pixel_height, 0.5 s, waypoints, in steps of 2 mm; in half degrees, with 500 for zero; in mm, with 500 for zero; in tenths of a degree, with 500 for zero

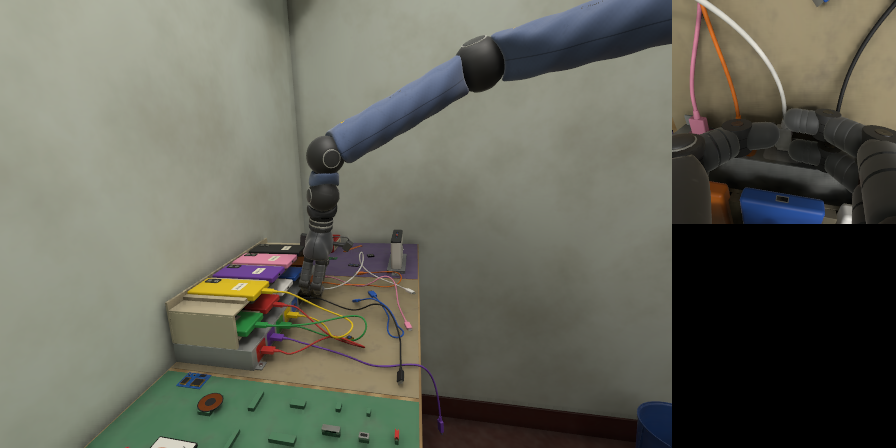R -74 374 828, -14 98 15, -23 12 -97, 5, tips 0 -16 159, 15 9 161, -15 15 161. Base. Camera 1200, -1 23 97, 100 5 0

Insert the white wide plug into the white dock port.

R311287413499500501495t500519487i500484489m500482490 B500500500
